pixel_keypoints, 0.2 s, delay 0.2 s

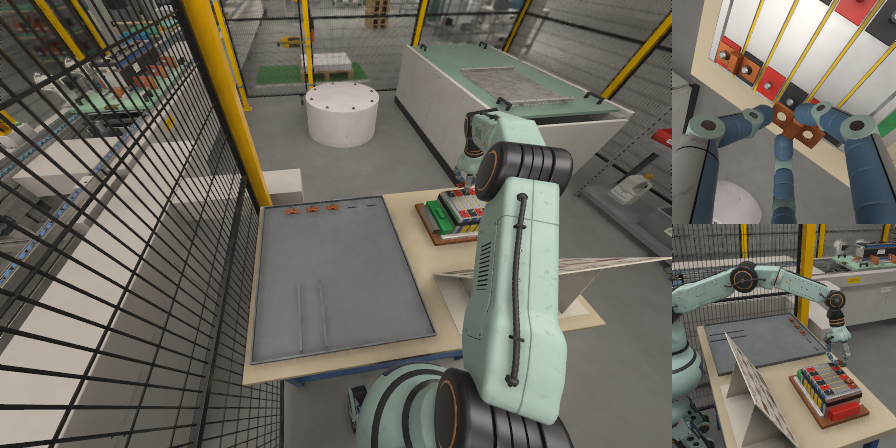R 492 -156 838, 32 51 80, -94 30 19, 23, tips 0 -19 147, 17 9 147, -17 10 147. Base. Camera 705, 0 -64 -77

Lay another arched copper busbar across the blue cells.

R644405507641438508634441505t500500500i495500498m504500499
